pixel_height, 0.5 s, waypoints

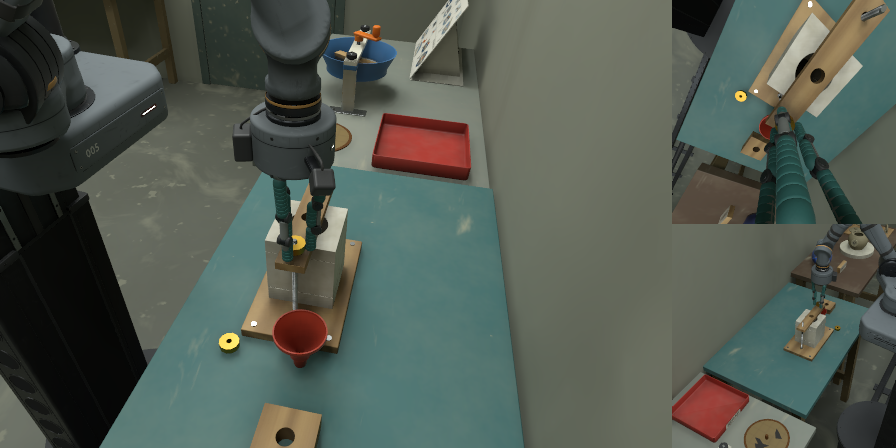R -38 442 497, 0 100 0, 39 0 92, 29. Base. Camera 628, 3 63 77, 100 -5 0

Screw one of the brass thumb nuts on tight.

R294242184500545500490
